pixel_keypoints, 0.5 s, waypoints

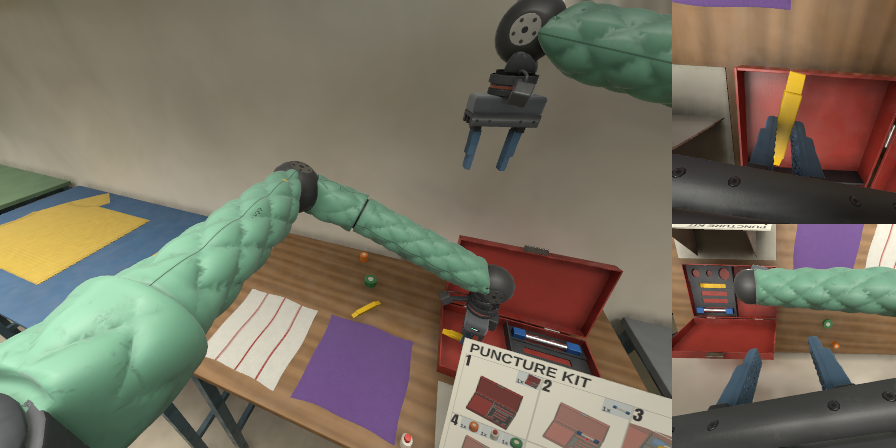R 291 -120 513, 0 83 56, -99 -6 9, 54. L 355 309 714, 0 83 56, 51 -48 71, 17. Base. Camera 756, 0 -83 -56

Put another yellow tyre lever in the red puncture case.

R669307500 L724647479702682474703692489 B500500500
